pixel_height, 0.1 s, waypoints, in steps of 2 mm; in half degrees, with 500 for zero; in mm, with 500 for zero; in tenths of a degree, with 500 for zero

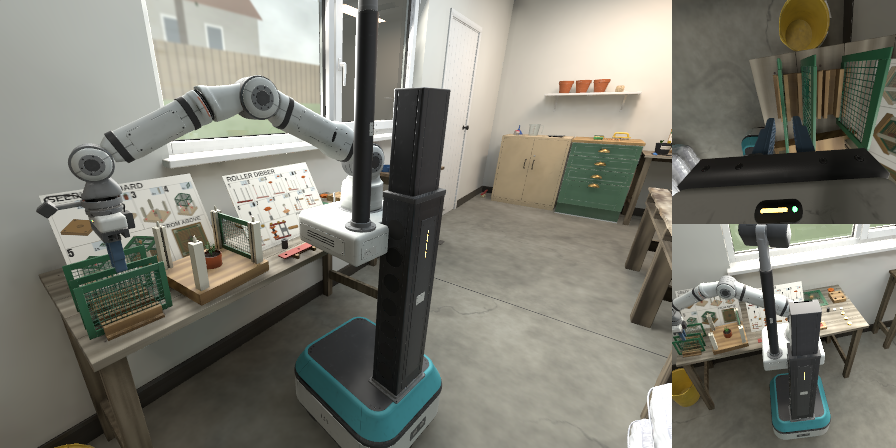R -484 324 615, 0 100 -1, -73 0 69, 24. Base. Camera 1209, 0 35 94, 100 0 0

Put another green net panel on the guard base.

R121273429500500500500 B500500500
